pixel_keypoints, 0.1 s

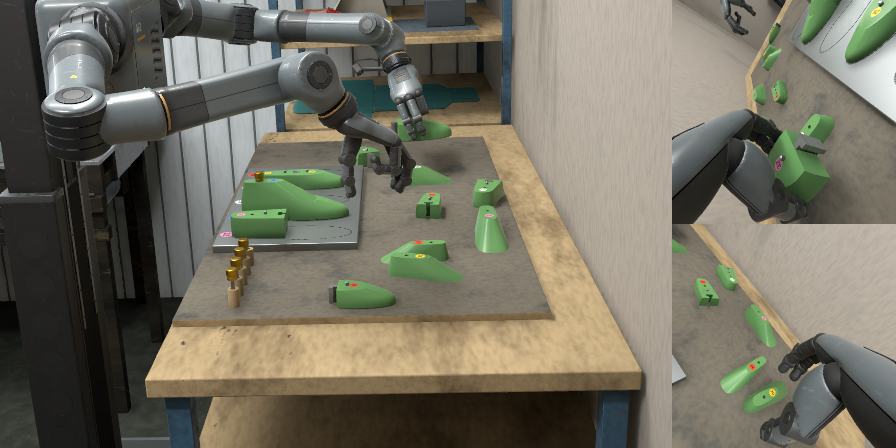R 63 -64 1614, 5 95 32, 95 -14 27, 63, tips 16 6 124, 27 86 125, 6 86 124, -13 40 67. L 177 -215 2200, 38 86 32, -4 -33 94, 60, tips 16 -6 124, 27 -84 125, 6 -81 124, -13 -42 57. Base. Camera 634, -4 -95 -32

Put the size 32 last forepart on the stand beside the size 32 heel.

R534334500t500499500i500500500m500500500r500500499 L546286475564356472568367478t501480499i499510500m500510498r500501500
